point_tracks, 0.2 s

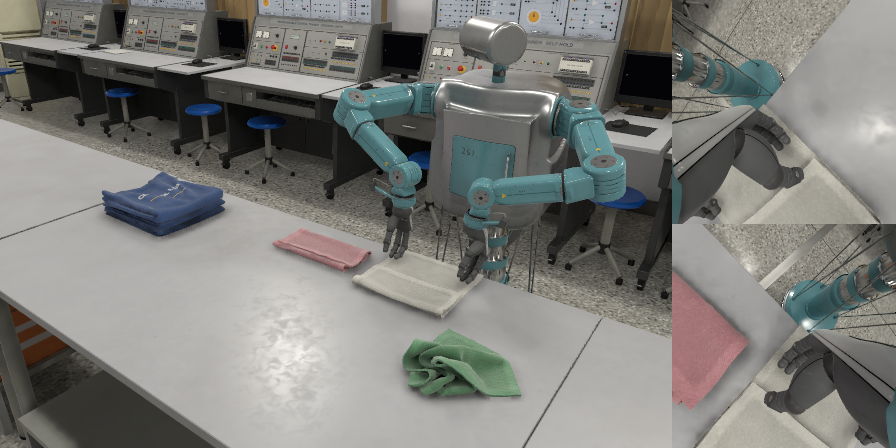R 154 76 1617, -37 91 -17, 46 34 82, 41, tips 15 19 124, 21 74 125, 4 75 125. L 335 135 1490, -47 88 -9, -47 -33 -82, 40, tips 15 -19 124, 21 -74 125, 4 -74 125. Base. Camera 1598, 0 -91 -42
0: (404.0, 211.3, 1.637)
1: (385.0, 246.6, 1.592)
2: (393.3, 253.0, 1.642)
3: (0.015, 0.019, 0.124)
4: (0.021, 0.074, 0.125)
5: (0.004, 0.075, 0.125)
10: (484.0, 234.2, 1.500)
11: (459.9, 271.5, 1.465)
12: (466.5, 277.5, 1.515)
13: (0.015, -0.019, 0.124)
14: (0.021, -0.074, 0.125)
15: (0.004, -0.074, 0.125)
base: (0.000, 0.000, 0.000)

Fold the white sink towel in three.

0: (405.7, 209.6, 1.638)
1: (387.2, 246.1, 1.600)
2: (395.9, 251.3, 1.650)
4: (0.021, 0.075, 0.125)
5: (0.004, 0.074, 0.125)
10: (481.1, 231.0, 1.508)
11: (459.7, 270.2, 1.476)
12: (466.7, 274.9, 1.526)
15: (0.004, -0.075, 0.125)
